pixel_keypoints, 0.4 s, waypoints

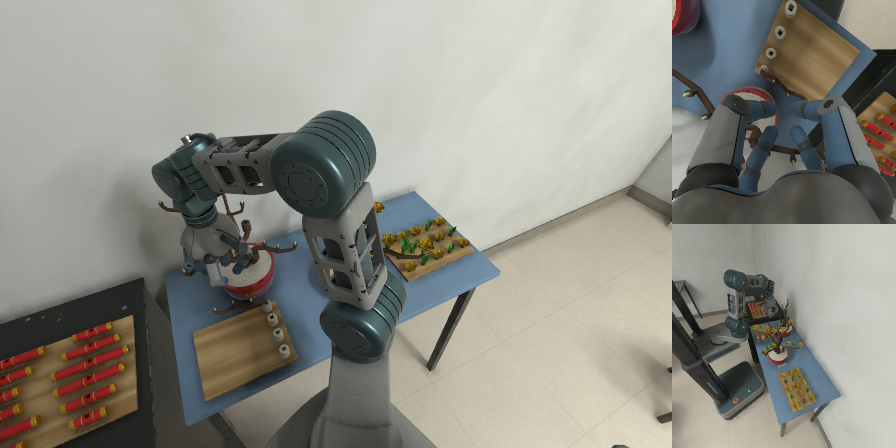R -248 101 720, 1 71 71, -98 13 -12, 32, tips 0 -26 158, 25 0 158, 0 25 157, -25 0 157. Base. Head -45 44. Camera 789, 0 -72 -69

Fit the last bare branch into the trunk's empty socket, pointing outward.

R382534550406577554386595529t500500500i499500500m500500501r501500500
